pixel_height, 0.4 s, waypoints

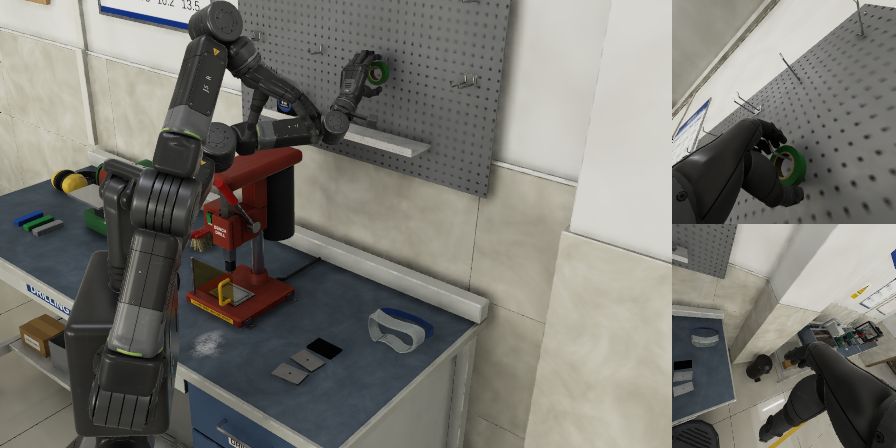R -91 446 1240, 0 100 0, 99 0 12, 96, tips 15 -12 123, 21 106 124, 4 106 125, -13 107 122, -28 104 102. L 119 513 1917, 58 4 81, 11 99 -12, 69, tips 15 -4 124, 21 -88 126, 4 -89 126, -13 -84 122, -28 -86 109. Camera 1152, 1 45 89, 100 -2 0

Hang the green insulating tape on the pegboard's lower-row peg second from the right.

R280134706500500500500 L372073642500500500526t500513500i500486500m500487500r501482500l500485494
